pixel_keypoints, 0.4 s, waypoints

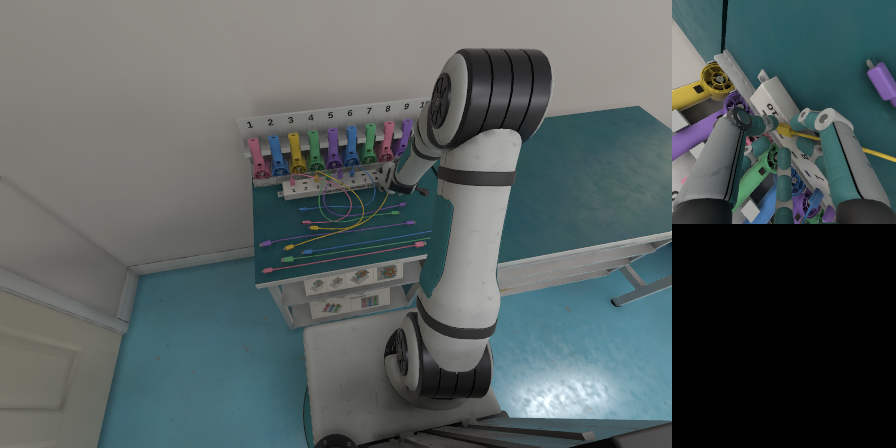R 195 -164 963, 10 -19 98, -98 13 12, 33, tips 0 -25 146, 24 -8 145, 14 20 146, -14 20 146, -24 -8 145. Base. Head -10 56. Camera 756, 0 -56 -83

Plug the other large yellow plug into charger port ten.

R556439521563430513545436518t500499501i501500501m503503501r499501501l499500501 B500499500
